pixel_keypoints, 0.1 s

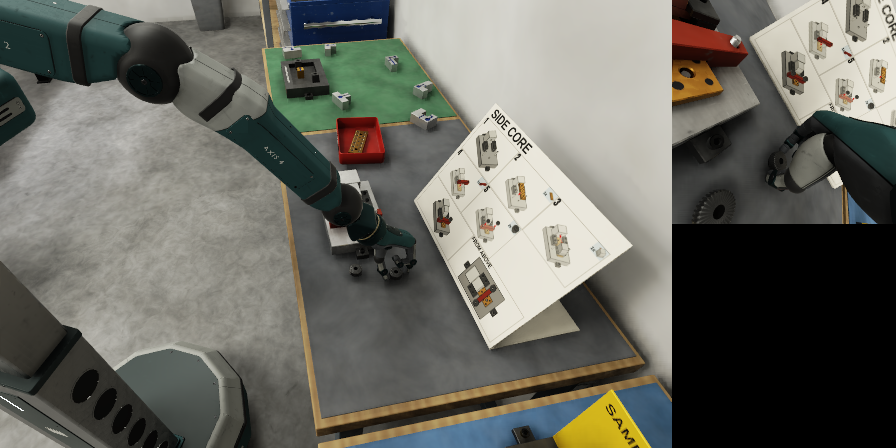R 129 103 863, 9 84 54, 94 -25 24, 18, tips 15 25 125, 15 71 125, 6 43 74. Base. Camera 710, 0 -69 -72

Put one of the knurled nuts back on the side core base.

R558500500553572501565567499t500505500i500495500m500500500
